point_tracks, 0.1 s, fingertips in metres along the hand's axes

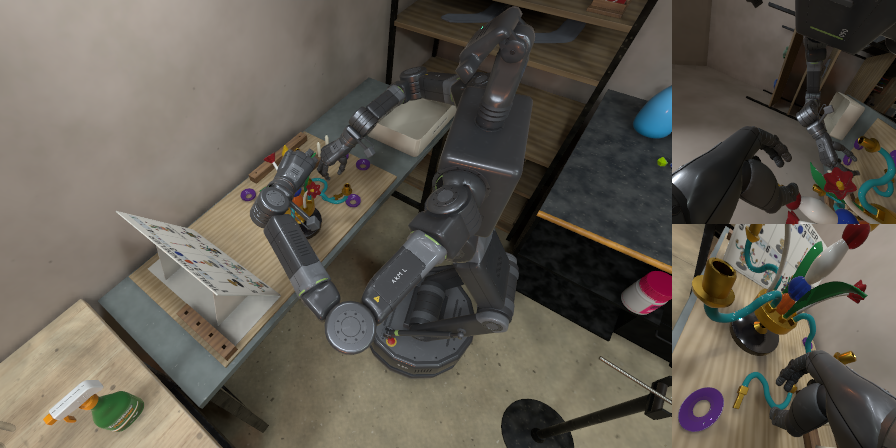R -9 -177 1268, -1 50 87, -94 30 -18, 29, tips 15 25 125, 24 69 126, 7 69 125, -10 41 65, -21 39 59. L -87 -145 964, -7 -16 98, -55 83 10, 29, tips 15 -25 125, 24 -69 126, 7 -69 125, -10 -40 66, -21 -39 60. Base. Camera 1876, -4 -59 -80
0: (332.6, 149.4, 1.164)
1: (339.0, 170.7, 1.272)
2: (325.9, 174.5, 1.263)
3 thumb: (0.015, 0.025, 0.125)
4 index: (0.024, 0.069, 0.126)
5 middle: (0.007, 0.069, 0.125)
6 ring: (-0.010, 0.041, 0.065)
7 little: (-0.021, 0.039, 0.059)
10: (301.2, 169.5, 0.846)
11: (297.3, 176.6, 0.966)
12: (307.2, 160.9, 0.961)
13 thumb: (0.015, -0.025, 0.125)
14 index: (0.024, -0.069, 0.126)
15 middle: (0.007, -0.069, 0.125)
16 ring: (-0.010, -0.040, 0.066)
17 little: (-0.021, -0.039, 0.060)
base: (0.000, 0.000, 0.000)

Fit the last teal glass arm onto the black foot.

0: (323.7, 153.6, 1.203)
1: (332.7, 177.3, 1.302)
2: (319.2, 178.5, 1.301)
3 thumb: (0.014, 0.025, 0.125)
4 index: (0.024, 0.068, 0.126)
6 ring: (-0.010, 0.040, 0.066)
7 little: (-0.021, 0.040, 0.059)
10: (301.1, 169.6, 0.846)
11: (297.2, 176.6, 0.966)
12: (307.2, 161.0, 0.961)
13 thumb: (0.015, -0.024, 0.124)
14 index: (0.025, -0.069, 0.126)
15 middle: (0.007, -0.070, 0.125)
17 little: (-0.021, -0.039, 0.059)
